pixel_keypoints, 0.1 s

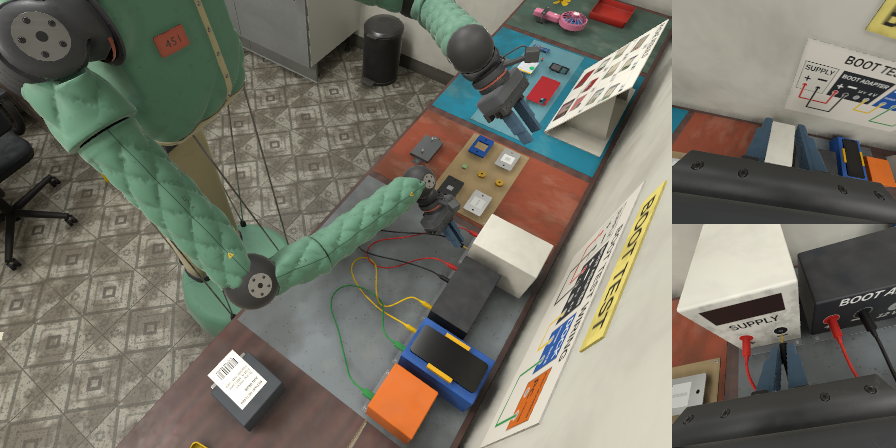R 336 46 1172, 58 74 34, -60 67 -44, 10. L 395 -188 867, 66 72 22, -59 67 -44, 32. Base. Camera 1058, -1 -56 -83

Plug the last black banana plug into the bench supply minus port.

R600475498623521496620529500 L658292500 B500500500
